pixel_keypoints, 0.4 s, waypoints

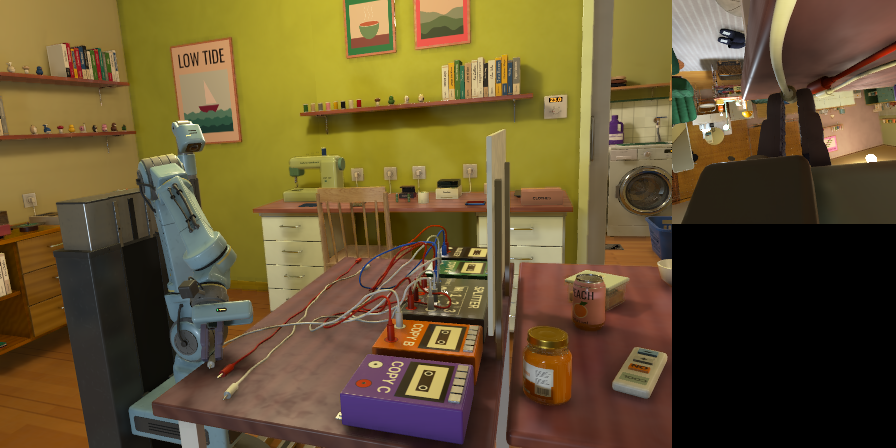R -222 226 862, 12 84 -52, 99 -8 11, 11. Base. Camera 392, -7 -98 -19

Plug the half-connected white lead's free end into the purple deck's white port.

R376557464373655482384653476 B500500500
